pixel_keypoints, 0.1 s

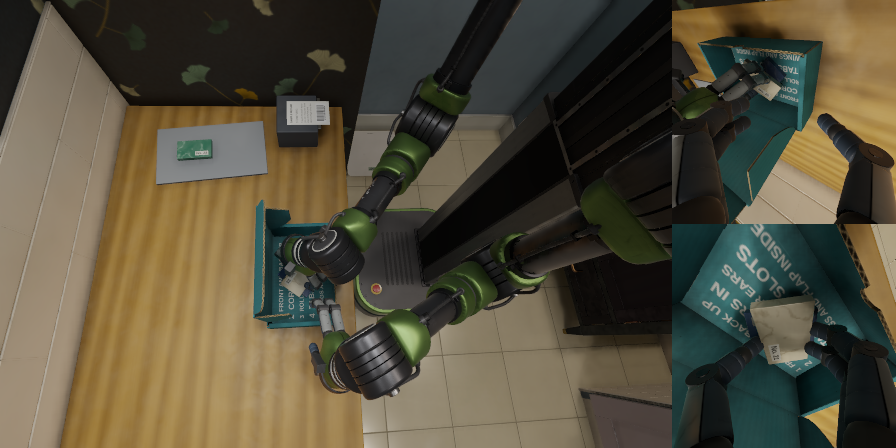R -84 115 766, -12 44 89, 83 54 -16, 46, tips 0 -31 144, 12 35 147, -12 30 146. L -37 202 645, -35 -19 92, -14 98 15, 75, tips 0 47 145, 12 -45 146, -12 -45 146. Base. Camera 1675, 7 -33 -94

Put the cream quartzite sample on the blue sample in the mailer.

R465546524455565519472582522t500518495i500480495m500488497 L502704500477687500484615499t500500500i500500500m500500500 B500500500
